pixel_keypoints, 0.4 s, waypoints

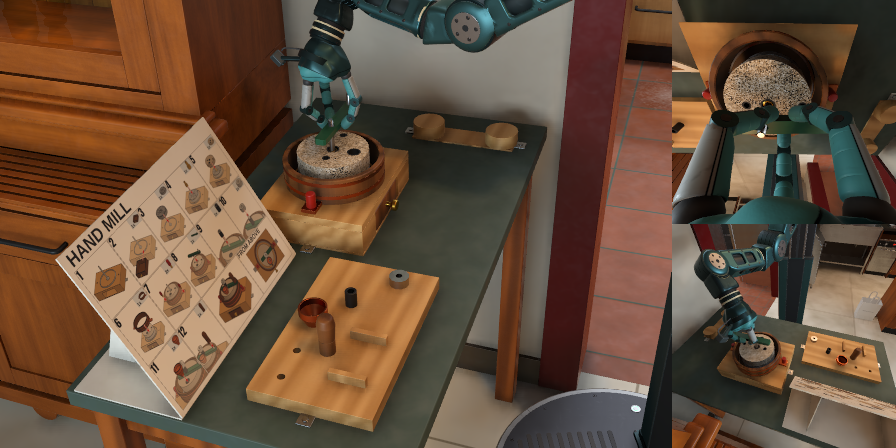R -8 -195 1691, 12 83 54, 77 -42 48, 21, tips 0 -16 150, 13 8 150, -22 13 153. Base. Camera 1785, -6 -82 -57

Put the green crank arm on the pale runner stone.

R488275510490366512501358507t500505498i493496497m516490492 B500500500
